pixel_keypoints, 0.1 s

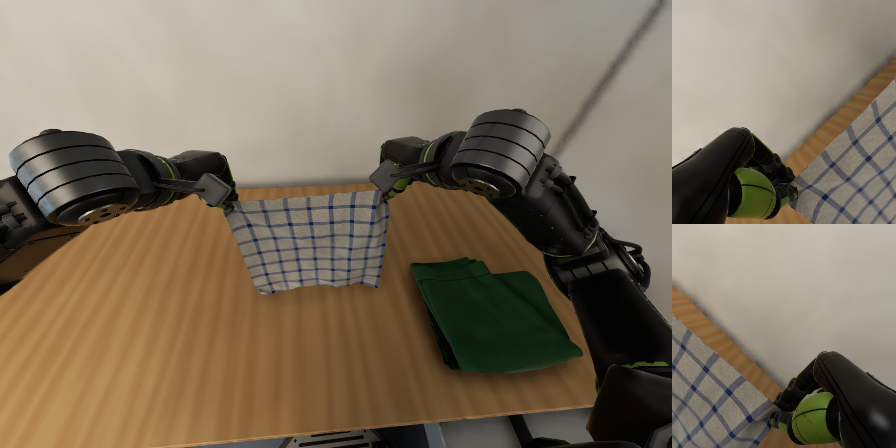R 90 -61 454, -9 46 88, -29 -86 42, 0, tips 15 40 125, 20 51 126, 7 47 125, -12 47 122, -28 49 109. L -186 -37 440, 3 47 88, -13 88 -46, 0, tips 16 -42 125, 23 -51 126, 6 -47 126, -12 -47 122, -27 -49 110. Base. Head -6 46. Camera 1418, 0 -69 -72

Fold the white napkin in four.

R573383503552465499548451500t503533483i499481491m497491494r500500500l500500500 L357405503390487496395469502t503468484i496520491m499509495l500500500 E501500
